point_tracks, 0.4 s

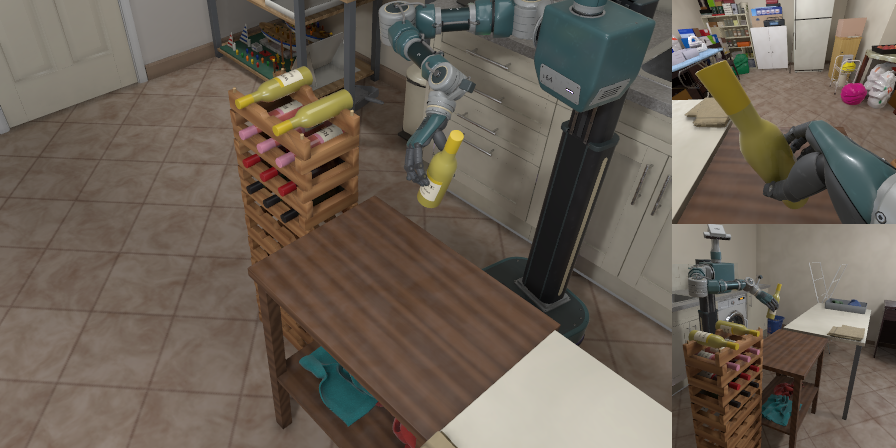R 226 -109 1402, 29 95 10, -90 31 -31, 52, tips 19 12 127, 25 79 126, 3 79 126, -16 71 121, -29 91 109. Base. Camera 1146, -1 -74 -67
0: (420.5, 123.1, 1.390)
1: (448.5, 170.1, 1.413)
2: (421.5, 179.0, 1.391)
3: (0.019, 0.012, 0.127)
4: (0.025, 0.079, 0.126)
5: (0.003, 0.079, 0.126)
6: (-0.016, 0.071, 0.121)
7: (-0.029, 0.091, 0.109)
base: (0.000, 0.000, 0.000)

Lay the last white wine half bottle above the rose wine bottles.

0: (388.1, 99.0, 1.382)
1: (405.6, 150.1, 1.420)
2: (381.4, 154.0, 1.412)
3: (0.018, 0.050, 0.120)
4: (0.025, 0.067, 0.125)
5: (0.004, 0.068, 0.124)
6: (-0.014, 0.059, 0.116)
7: (-0.028, 0.093, 0.108)
